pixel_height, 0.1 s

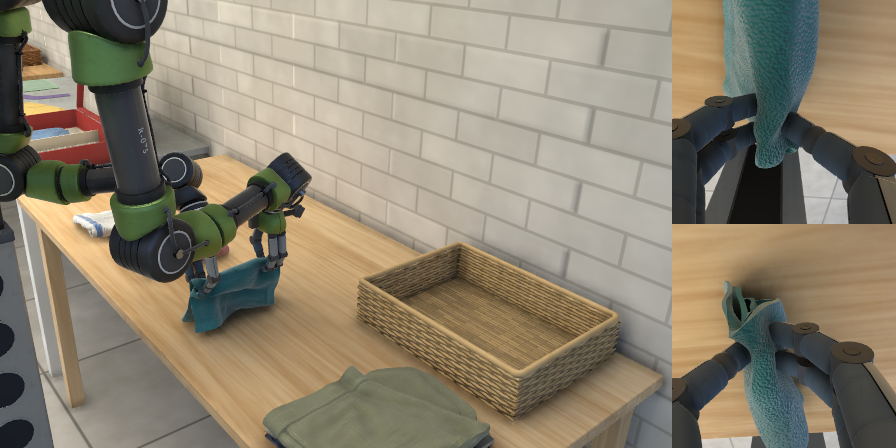R -131 668 1276, 0 100 0, 63 -1 -78, 8, tips 0 -28 144, 12 -3 145, -12 -2 144. L -253 667 1178, 0 100 0, 63 -1 -78, 11, tips 0 6 142, 12 -23 145, -12 -22 145. Base. Camera 777, 1 41 91, 100 -2 0

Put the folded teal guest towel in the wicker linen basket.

R270253136500500500492t500524491i500483490m500485491 L205274136499501501489t500481489i500518494m500518494
